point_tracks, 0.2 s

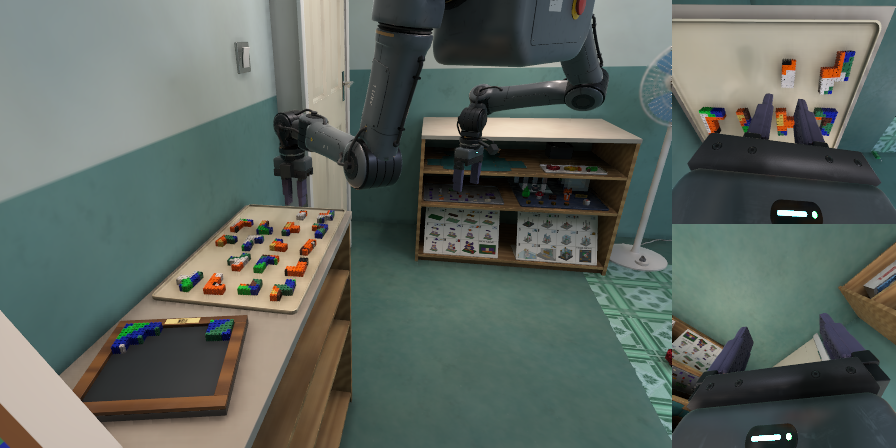R 430 -134 1391, 3 91 41, -72 30 -62, 94. L -113 -66 1173, 3 92 40, 93 13 -35, 31. Base. Camera 481, -2 -91 -40
0: (469.0, 146.6, 1.342)
1: (474.2, 178.5, 1.426)
2: (455.8, 186.7, 1.355)
10: (291.6, 157.1, 1.125)
11: (302.8, 200.2, 1.164)
12: (286.3, 198.2, 1.182)
base: (0.000, 0.000, 0.000)

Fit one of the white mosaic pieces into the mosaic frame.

0: (469.0, 146.6, 1.342)
1: (474.2, 178.5, 1.426)
2: (455.9, 186.7, 1.355)
10: (296.8, 157.7, 1.152)
11: (307.8, 199.7, 1.192)
12: (291.1, 198.1, 1.208)
